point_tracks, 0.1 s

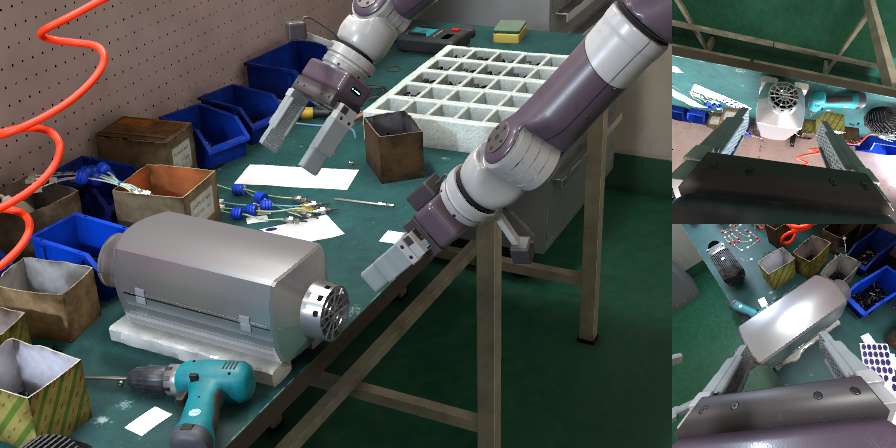R -59 -96 1423, -54 84 -1, -54 -34 77, 94. L 72 40 1291, -56 52 64, -50 41 -77, 94. Camera 793, -6 -90 -44
0: (339.8, 73.6, 1.424)
1: (313.0, 163.0, 1.379)
2: (269.3, 138.4, 1.467)
10: (459.4, 203.3, 1.214)
11: (372.8, 278.1, 1.247)
12: (416.3, 236.8, 1.334)

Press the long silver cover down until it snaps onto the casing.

done
